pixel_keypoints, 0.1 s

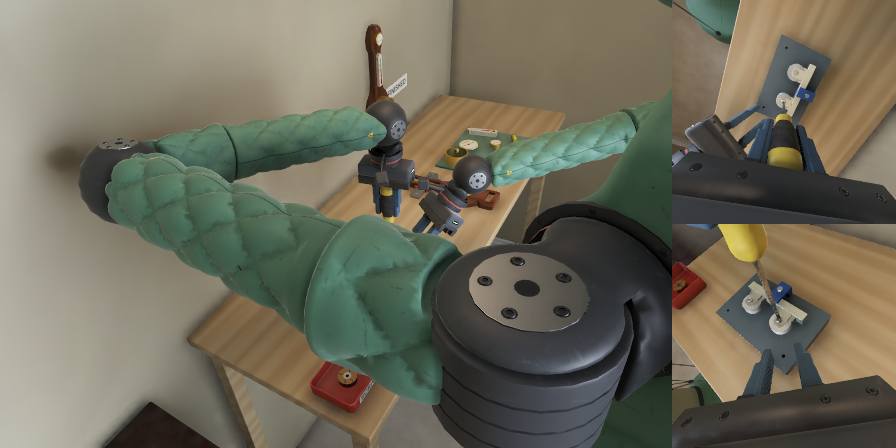R 190 46 1182, -56 75 34, -29 -56 77, 30. L 114 -34 1095, 9 79 61, -92 -17 36, 29. Camera 848, -10 -79 -61

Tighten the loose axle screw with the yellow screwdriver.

R610470500 L549405499546476491555475507
